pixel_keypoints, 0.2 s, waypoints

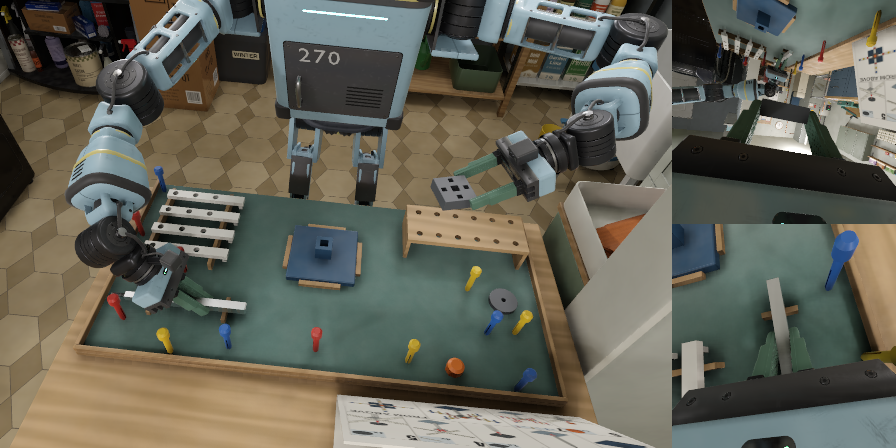R -249 150 858, 59 58 56, -8 74 -67, 16. L 225 -60 772, -92 38 12, 22 74 -64, 57. Base. Camera 1630, 7 -66 -75

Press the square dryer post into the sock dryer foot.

R315568499369608496365627503 L700403500639465505624426495 B500500500
